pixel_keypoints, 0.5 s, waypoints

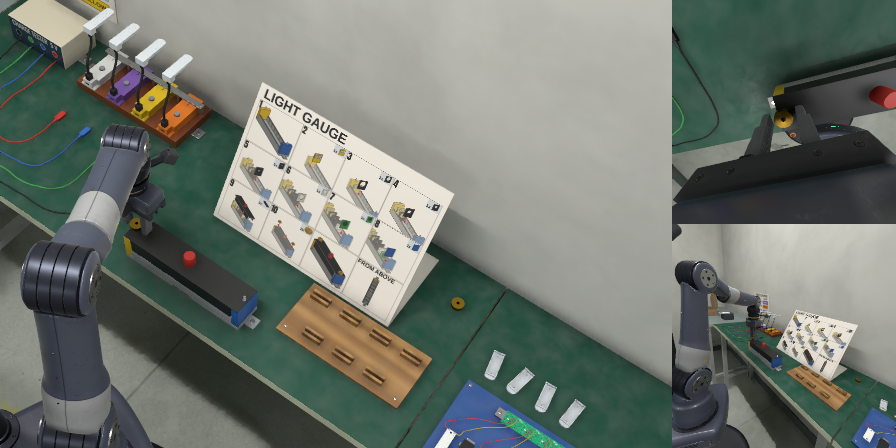R -373 -3 1749, -9 57 82, 85 48 -24, 34. Base. Camera 1536, 9 -58 -81

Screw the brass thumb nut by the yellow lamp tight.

R295439500288505491315488509 B500500500
